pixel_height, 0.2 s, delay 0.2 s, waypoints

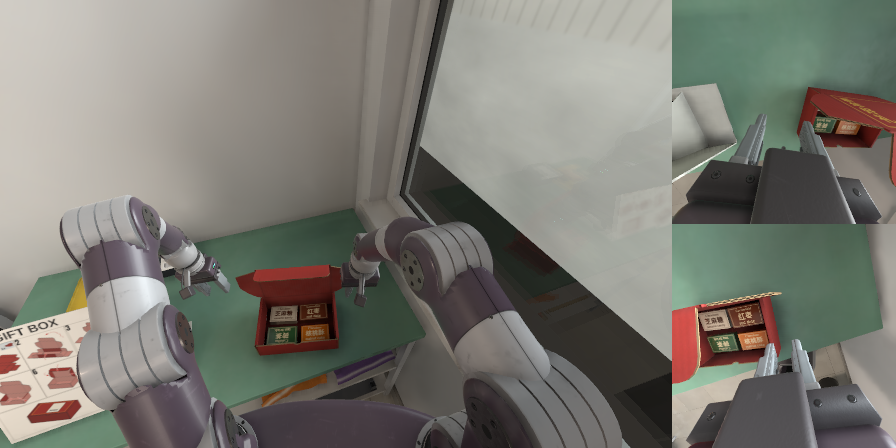R 51 677 420, -11 99 10, 99 11 9, 23. L -352 682 432, 17 98 6, 98 -18 7, 49. Base. Camera 875, 0 69 72, 100 0 0

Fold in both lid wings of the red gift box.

R366274191492499507526 L218284192 B500500501
